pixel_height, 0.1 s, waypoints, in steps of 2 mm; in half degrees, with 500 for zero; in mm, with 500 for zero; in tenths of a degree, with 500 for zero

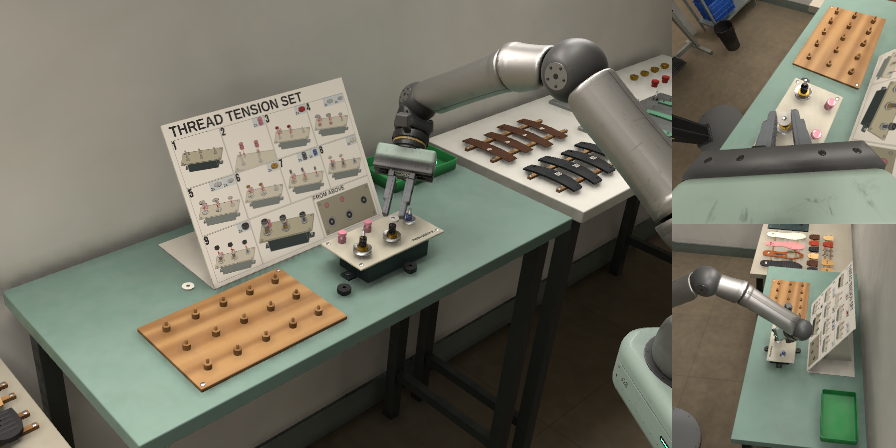R 138 722 1297, -20 68 -70, -96 -1 27, 20. Base. Camera 1685, 2 50 86, 100 -4 0

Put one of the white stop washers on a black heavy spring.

R393213477500501500496 B500500500
